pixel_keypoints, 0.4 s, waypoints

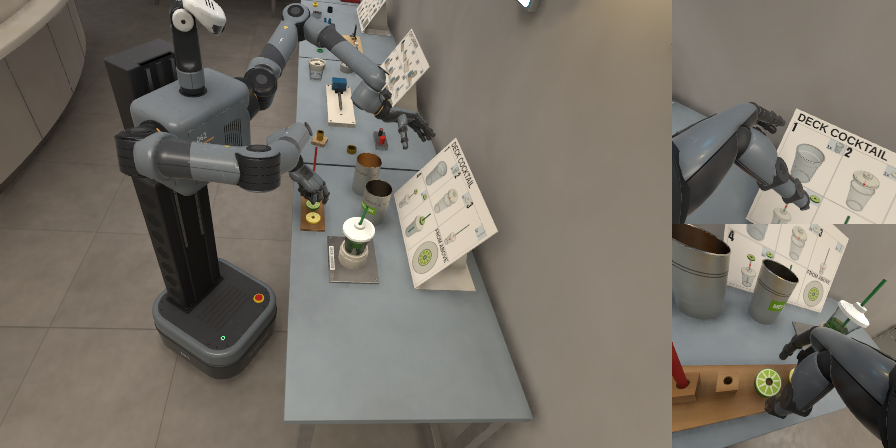R -77 -87 1329, -6 61 79, 85 44 -28, 40, tips 17 8 123, 27 85 125, 6 44 75, -13 40 67. L 265 -272 1304, 45 89 1, -77 39 -50, 96, tips 17 13 122, 29 -106 123, 6 -107 125, -18 -107 121. Base. Camera 960, 12 -69 -71

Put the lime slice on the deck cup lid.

R476423504467455504485468502t500500500i500500500m500500501r500500501 L564324500t500500500i500500500m500500500r500500500 B500500500
